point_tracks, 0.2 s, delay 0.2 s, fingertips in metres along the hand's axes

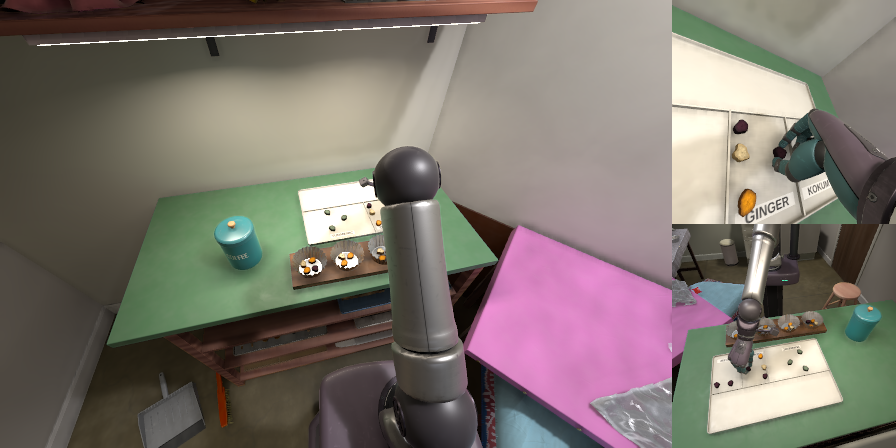R 199 -58 956, 0 67 74, 34 -70 63, 8, tips 15 30 124, 15 61 126, 6 44 71, -10 40 63, -21 39 57. Base. Camera 691, 0 -67 -74
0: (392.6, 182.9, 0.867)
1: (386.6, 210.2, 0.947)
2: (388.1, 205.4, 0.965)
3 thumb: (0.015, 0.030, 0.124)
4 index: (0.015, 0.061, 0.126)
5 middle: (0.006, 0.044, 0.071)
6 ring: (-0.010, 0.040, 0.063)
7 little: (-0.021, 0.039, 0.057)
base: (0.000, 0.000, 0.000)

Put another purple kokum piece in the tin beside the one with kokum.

0: (391.5, 173.9, 0.802)
1: (385.3, 203.3, 0.885)
2: (386.7, 199.7, 0.897)
3 thumb: (0.016, 0.037, 0.123)
4 index: (0.016, 0.054, 0.124)
5 middle: (0.007, 0.044, 0.067)
6 ring: (-0.010, 0.041, 0.059)
7 little: (-0.021, 0.040, 0.054)
